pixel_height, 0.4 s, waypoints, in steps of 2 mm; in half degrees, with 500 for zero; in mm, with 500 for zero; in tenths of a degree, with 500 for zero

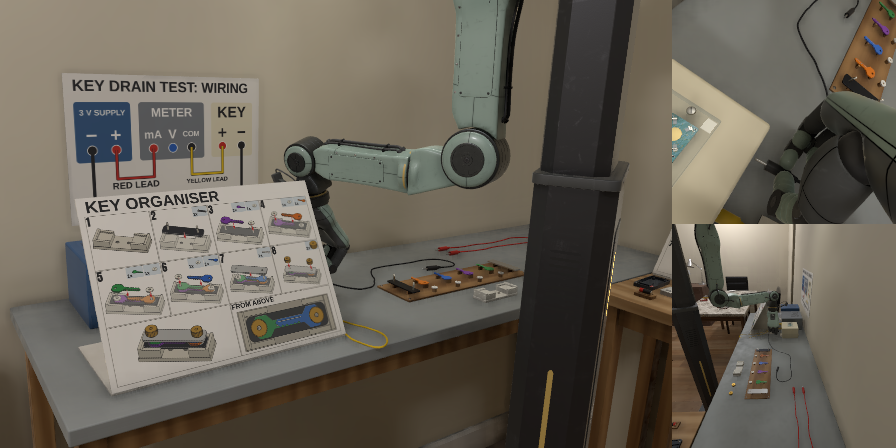R -47 420 1258, -34 91 -22, 77 41 49, 0, tips 22 44 128, 25 66 131, 8 54 77, -13 51 69. Base. Camera 1265, 1 23 97, 100 -3 0

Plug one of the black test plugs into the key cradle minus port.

R301281418500507501501t504522488i506477483m500500499r499501499 B500500500
